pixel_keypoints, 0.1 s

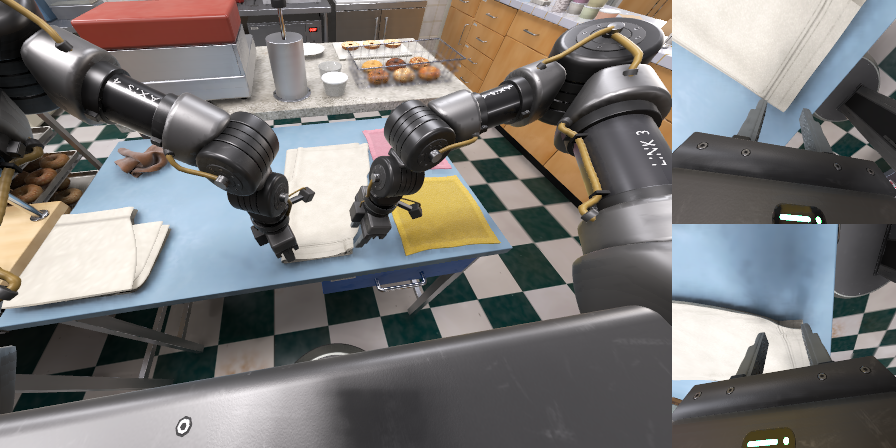R 54 24 568, -25 52 81, 13 85 -51, 47. L -121 57 538, 1 52 85, 48 75 -46, 47. Base. Head -9 54. Camera 1375, 0 -58 -81

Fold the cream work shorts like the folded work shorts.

R535480498514503498519537499 L437500514452555513447520515 B500500500 E501500
